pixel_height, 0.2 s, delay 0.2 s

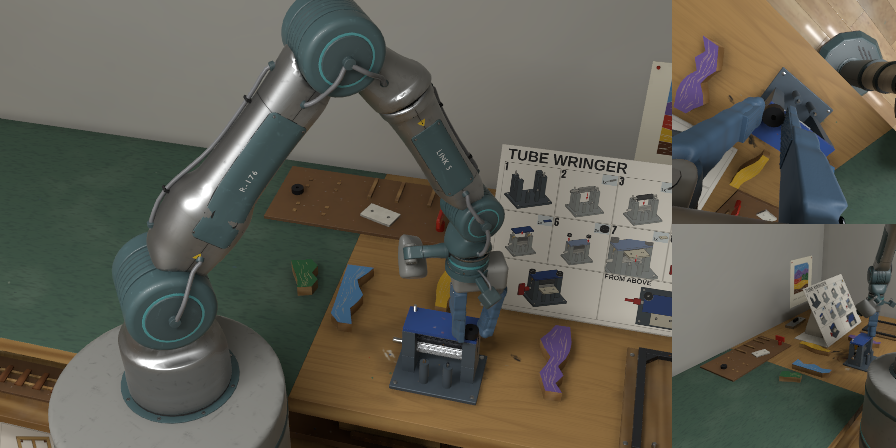R 171 1112 1131, -1 100 0, -100 -1 -9, 25. Base. Camera 1238, -2 62 79, 100 3 0

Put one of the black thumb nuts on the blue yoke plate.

R464325125500605500489 B500500500
